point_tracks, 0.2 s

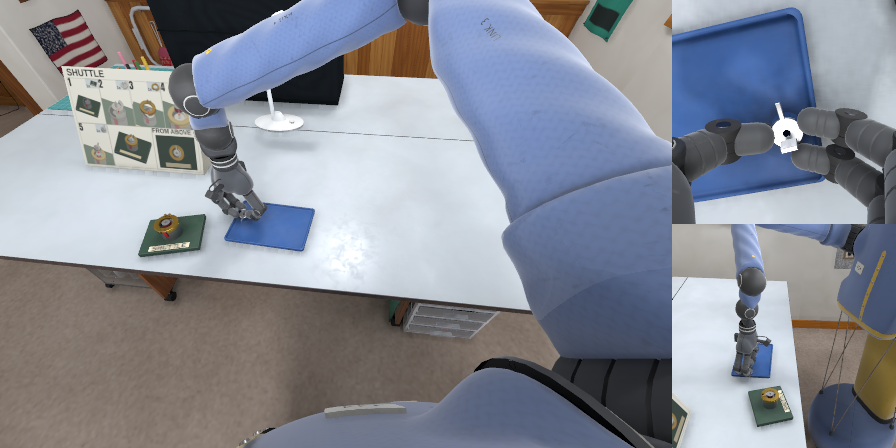R -259 -27 796, 0 64 76, -91 -32 27, 14, tips 0 -19 159, 15 19 161, -15 17 160. Base. Camera 610, 0 -64 -77
0: (232.1, 181.6, 0.704)
1: (249.0, 215.5, 0.791)
2: (239.1, 211.7, 0.801)
3: (0.000, -0.019, 0.159)
4: (0.015, 0.019, 0.161)
5: (-0.015, 0.017, 0.160)
base: (0.000, 0.000, 0.000)

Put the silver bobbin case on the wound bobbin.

0: (229.5, 175.2, 0.688)
1: (245.0, 209.6, 0.777)
2: (239.0, 207.4, 0.783)
3: (0.000, -0.007, 0.151)
4: (0.015, 0.007, 0.155)
5: (-0.015, 0.007, 0.155)
